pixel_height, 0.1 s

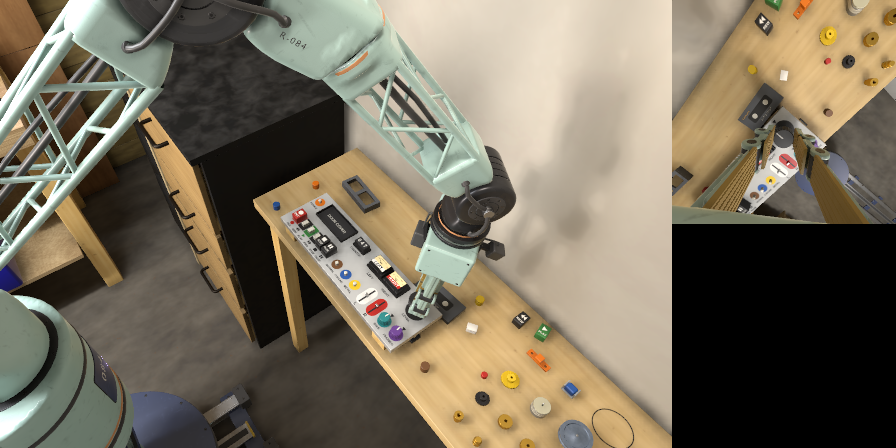R 152 856 506, -12 99 4, -36 0 -93, 36. Base. Camera 947, -2 78 63, 100 2 0

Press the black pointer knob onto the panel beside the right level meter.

R421299081500501499492 B500500500
